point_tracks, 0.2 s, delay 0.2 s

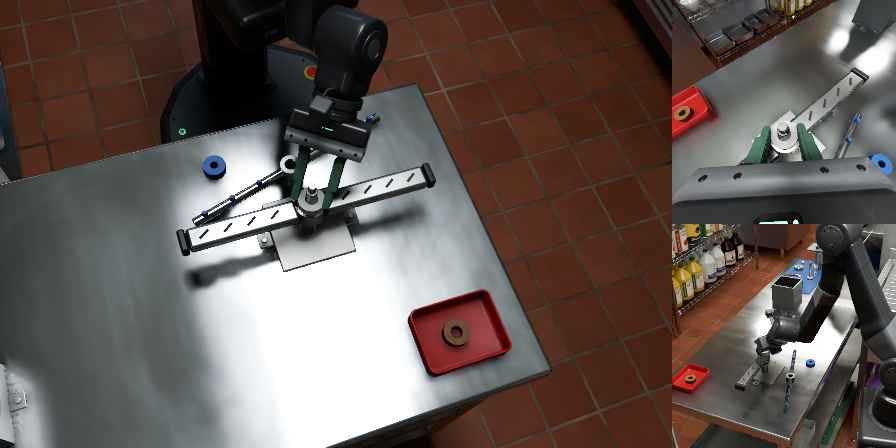R -34 -41 979, -25 89 38, -95 -29 6, 36. Camera 985, 8 -42 -90
0: (332.1, 114.8, 0.934)
1: (329.8, 199.9, 0.978)
2: (292.8, 188.6, 0.981)

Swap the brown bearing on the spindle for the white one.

0: (331.9, 115.3, 0.936)
1: (338.3, 202.9, 0.979)
2: (284.1, 186.4, 0.983)
